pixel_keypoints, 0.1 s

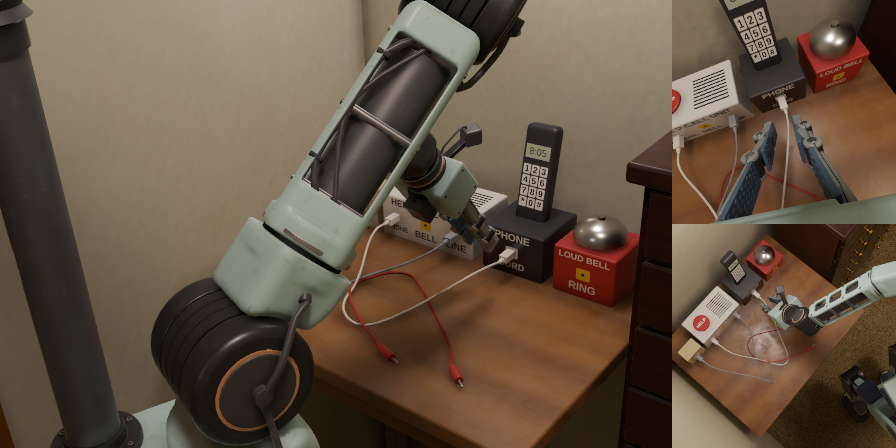R 210 16 1247, 51 48 71, 67 30 -68, 26. Camera 707, -7 -89 -46

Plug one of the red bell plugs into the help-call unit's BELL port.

R582449492614509485631522486
